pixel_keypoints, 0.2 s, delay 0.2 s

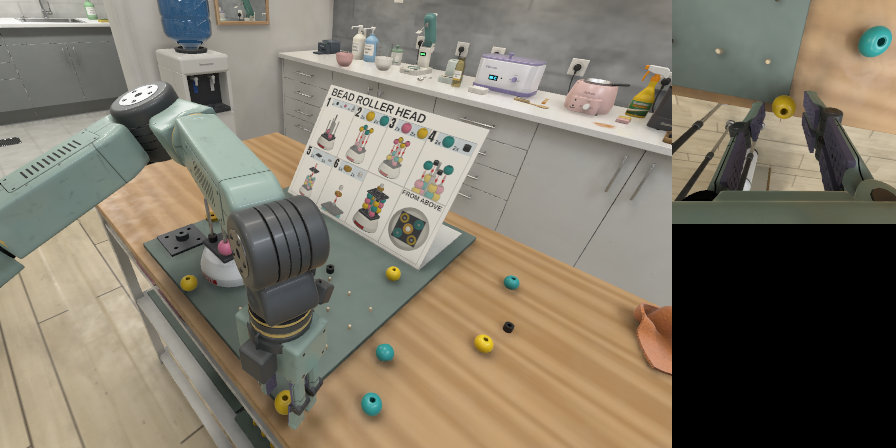R -65 216 425, -6 82 57, 84 35 -42, 43. Base. Camera 470, 6 -82 -57

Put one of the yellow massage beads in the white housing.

R446670517430736514468777514
